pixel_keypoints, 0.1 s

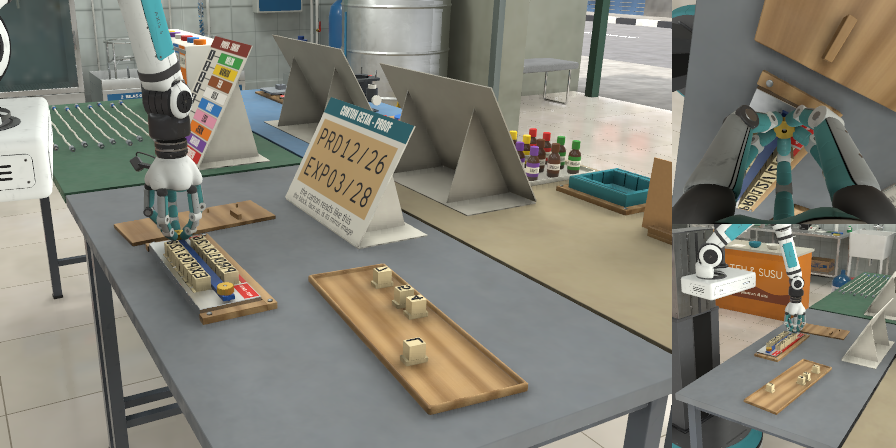R -305 12 1402, 0 94 33, 100 -1 4, 21, tips 0 -17 146, 17 -6 145, 11 15 146, -11 15 146, -17 -5 146. Base. Camera 530, 0 -94 -34

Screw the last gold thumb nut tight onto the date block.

R338418500337506504348509496t499522487i474509482m478477478r521473476l531507477 B500500500
